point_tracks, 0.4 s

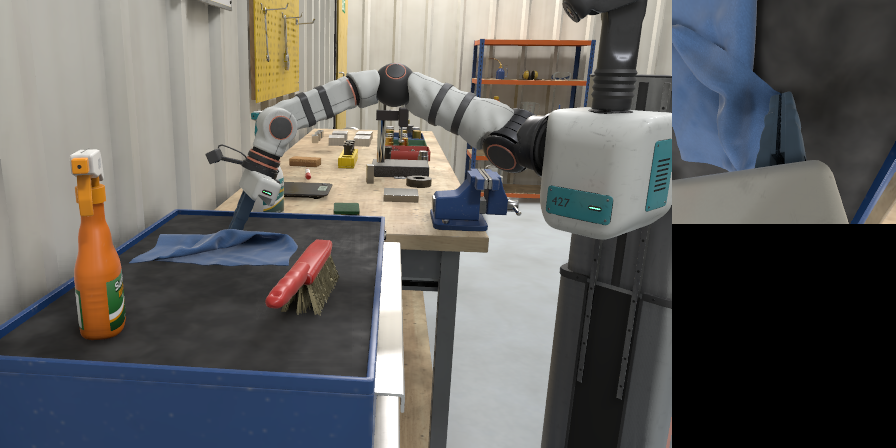R -191 7 1138, -39 91 11, -34 -25 91, 1. Camera 1286, 1 -96 -26
0: (258.7, 168.6, 1.125)
1: (236.2, 228.0, 1.128)
2: (234.2, 225.1, 1.147)

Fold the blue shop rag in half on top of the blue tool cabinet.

0: (259.8, 156.8, 1.110)
1: (237.2, 217.0, 1.112)
2: (235.0, 214.6, 1.131)
